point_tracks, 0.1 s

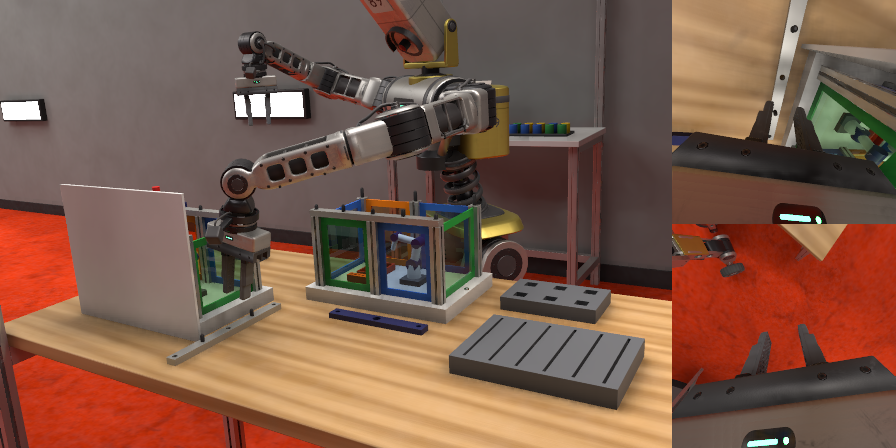R -213 -288 1891, 7 97 24, -98 11 -19, 39. L -181 118 1237, -8 94 33, -82 -25 51, 29. Base. Camera 477, -7 -97 -24
0: (254.4, 75.8, 1.862)
1: (269.0, 118.8, 1.897)
2: (247.9, 120.6, 1.886)
10: (237.8, 226.3, 1.197)
11: (225.8, 284.0, 1.250)
12: (246.2, 292.1, 1.225)
base: (0.000, 0.000, 0.000)

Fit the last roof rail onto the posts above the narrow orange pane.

0: (254.4, 75.8, 1.863)
1: (269.0, 118.8, 1.897)
2: (247.9, 120.7, 1.886)
10: (239.4, 239.4, 1.203)
11: (227.2, 296.2, 1.256)
12: (247.5, 304.6, 1.231)
